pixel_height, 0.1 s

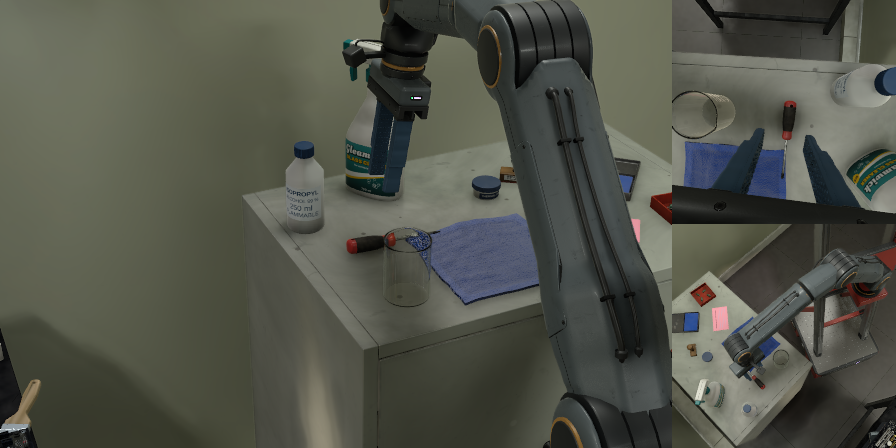R 67 776 1527, -14 99 -5, -32 1 95, 52. Camera 908, 0 49 87, 100 1 0

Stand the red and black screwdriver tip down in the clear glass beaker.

R378195093501496502500
